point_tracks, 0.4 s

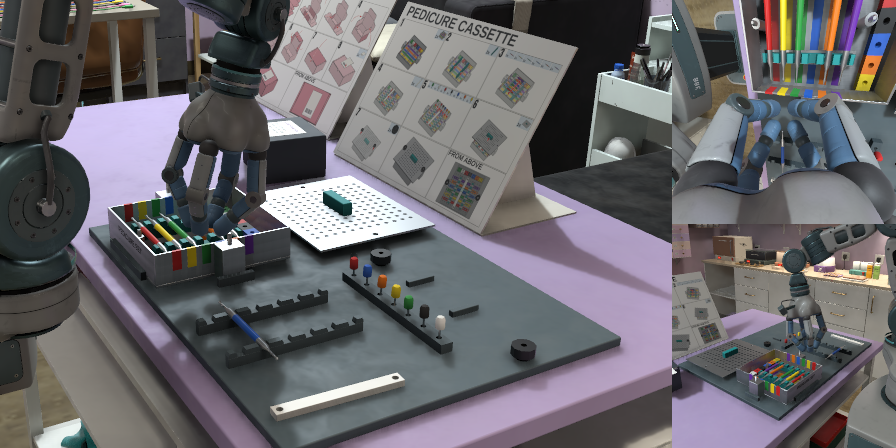R -159 -7 1142, -23 94 27, 95 28 -16, 20, tips 0 -19 158, 20 0 158, 0 19 157, -19 0 158. Base. Camera 544, 2 -92 -39
0: (225.3, 122.8, 1.110)
1: (191.1, 212.5, 1.145)
2: (220.9, 221.4, 1.139)
3: (0.000, -0.019, 0.158)
4: (0.020, 0.000, 0.158)
5: (0.000, 0.019, 0.157)
6: (-0.019, 0.000, 0.158)
base: (0.000, 0.000, 0.000)

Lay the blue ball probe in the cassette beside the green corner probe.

0: (235.8, 150.8, 1.019)
1: (213.4, 248.7, 1.064)
2: (246.3, 254.8, 1.056)
3: (0.000, -0.020, 0.158)
5: (0.000, 0.020, 0.157)
